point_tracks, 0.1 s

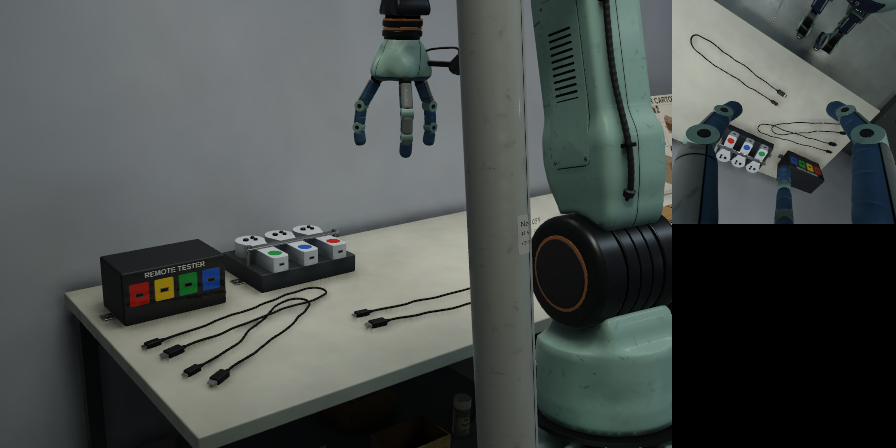R 97 -134 1141, -1 96 29, -82 16 -56, 109, tips 0 -62 152, 54 31 151, -54 31 151. Base. Camera 525, 1 -96 -29
0: (400.3, 57.4, 1.107)
1: (428.4, 133.0, 1.177)
2: (364.4, 140.6, 1.105)
3: (0.000, -0.062, 0.152)
4: (0.054, 0.031, 0.151)
5: (-0.054, 0.031, 0.151)
base: (0.000, 0.000, 0.000)

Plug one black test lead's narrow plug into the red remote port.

0: (400.3, 57.4, 1.107)
1: (414.3, 134.6, 1.161)
2: (379.9, 138.7, 1.122)
3: (0.000, -0.019, 0.148)
4: (0.028, 0.016, 0.150)
5: (-0.028, 0.016, 0.150)
